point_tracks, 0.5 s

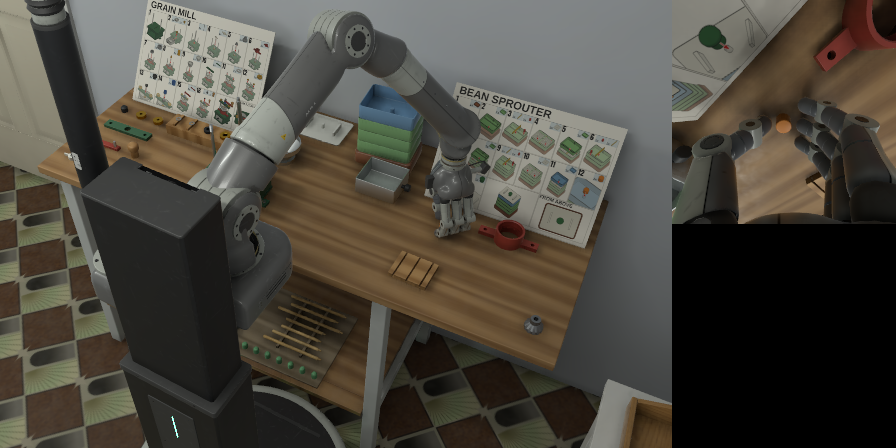R 272 -10 1803, 0 74 67, 33 63 -70, 32, tips 0 -29 176, 30 26 178, 0 27 178, -30 27 178. Base. Camera 1282, 2 -71 -70
0: (449.4, 181.2, 1.722)
1: (439.6, 212.3, 1.821)
2: (448.8, 225.5, 1.784)
3: (0.000, -0.029, 0.176)
4: (0.030, 0.026, 0.178)
5: (0.000, 0.027, 0.178)
6: (-0.030, 0.027, 0.178)
base: (0.000, 0.000, 0.000)

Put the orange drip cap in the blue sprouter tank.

0: (449.3, 181.1, 1.722)
1: (440.5, 213.5, 1.817)
2: (447.9, 224.2, 1.787)
3: (0.000, -0.024, 0.176)
4: (0.030, 0.022, 0.178)
5: (0.000, 0.021, 0.178)
6: (-0.030, 0.022, 0.178)
